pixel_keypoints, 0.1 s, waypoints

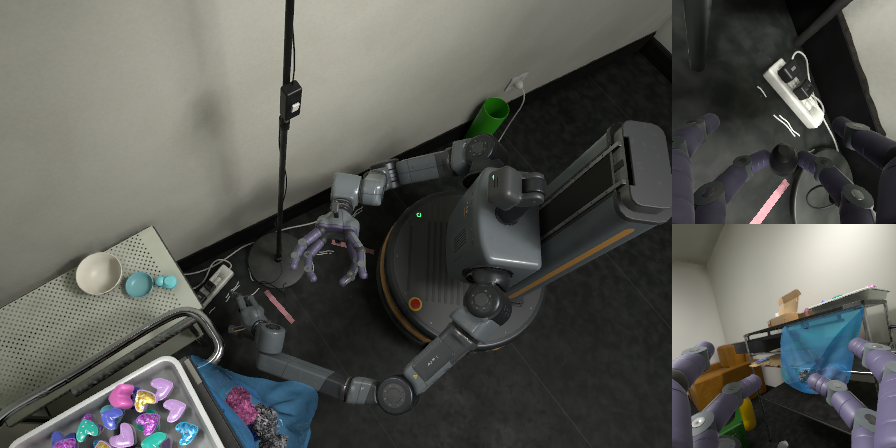R -19 118 1270, -17 80 -57, -98 -11 15, 150, tips 22 -87 176, 22 82 176, -22 37 176, -22 -37 176. L -342 302 1846, -53 -19 82, 3 -98 -20, 126, tips 22 63 176, 22 -82 176, -22 -24 176, -22 24 177. Camera 1992, 11 -36 -93

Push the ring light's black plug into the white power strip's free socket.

R510498461533570455460538450t500500500i500500500m500500500r500500500 L411642510392591494392650507t500500500i500500500m500515495r500485495
